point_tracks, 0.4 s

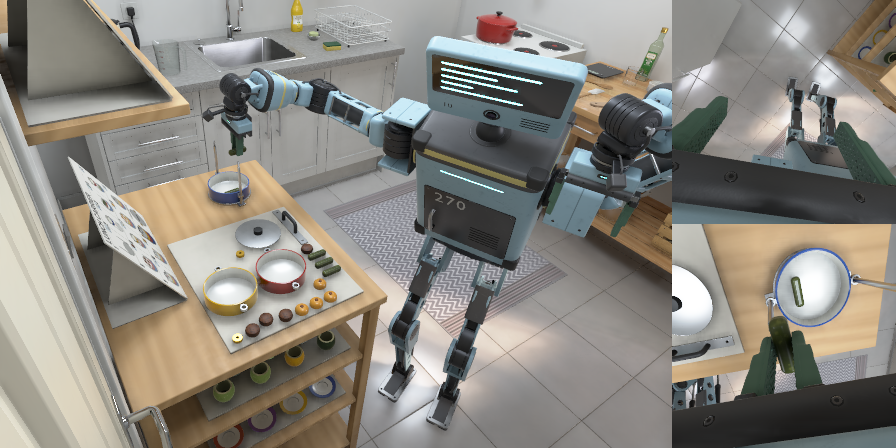R -312 -236 1510, -11 74 67, -60 -58 55, 18. L 481 -12 930, -6 79 62, -85 -37 39, 110. Base. Camera 970, 6 -79 -62
0: (235.2, 115.0, 1.430)
1: (239.3, 151.6, 1.500)
2: (233.5, 145.7, 1.521)
10: (607.0, 164.0, 0.856)
11: (547.8, 205.2, 0.955)
12: (617.5, 229.5, 0.905)
base: (0.000, 0.000, 0.000)

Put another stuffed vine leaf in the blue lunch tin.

0: (222.3, 117.7, 1.499)
1: (226.2, 152.2, 1.571)
2: (220.9, 146.5, 1.590)
10: (607.1, 163.8, 0.856)
11: (547.8, 205.1, 0.955)
12: (617.6, 229.3, 0.905)
